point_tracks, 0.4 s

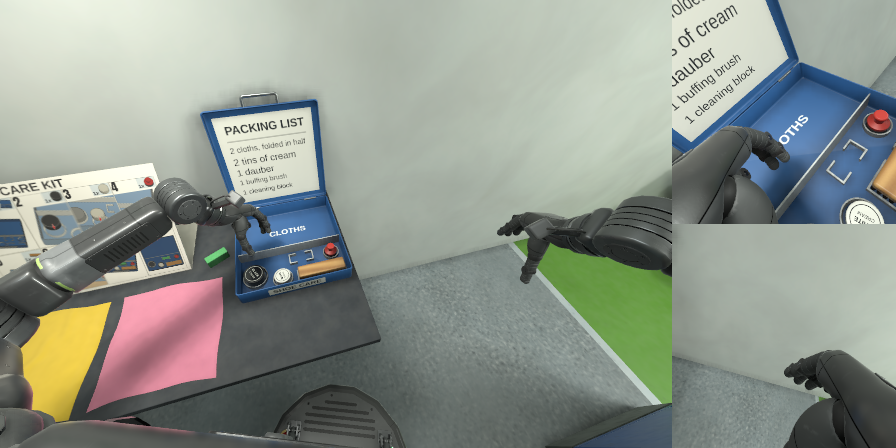R 376 60 529, 0 66 75, 9 -75 66, 96, tips 15 -12 123, 21 106 124, 4 106 125, -13 107 122, -28 104 102. L -204 41 660, 29 78 56, -19 62 -76, 72, tips 15 -4 124, 24 -90 126, 6 -90 125, -10 -40 66, -21 -39 59. Base. Head 5 48. Camera 632, 0 -66 -75
0: (550.2, 212.2, 0.439)
1: (524.8, 276.2, 0.491)
2: (503.6, 230.6, 0.567)
3: (0.015, -0.012, 0.123)
4: (0.021, 0.106, 0.124)
5: (0.004, 0.106, 0.125)
6: (-0.013, 0.107, 0.122)
7: (-0.028, 0.104, 0.102)
10: (233.7, 201.0, 0.592)
11: (249.4, 251.0, 0.625)
12: (264.2, 227.7, 0.695)
13: (0.015, -0.004, 0.124)
14: (0.024, -0.090, 0.126)
15: (0.006, -0.090, 0.125)
16: (-0.010, -0.040, 0.066)
17: (-0.021, -0.039, 0.059)
base: (0.000, 0.000, 0.000)
head: (0.086, 0.837)

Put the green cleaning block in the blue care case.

0: (550.1, 212.2, 0.438)
1: (524.7, 276.2, 0.490)
2: (503.6, 230.6, 0.567)
10: (202.5, 195.0, 0.594)
11: (211.6, 243.9, 0.641)
12: (236.3, 221.5, 0.700)
15: (0.006, -0.089, 0.125)
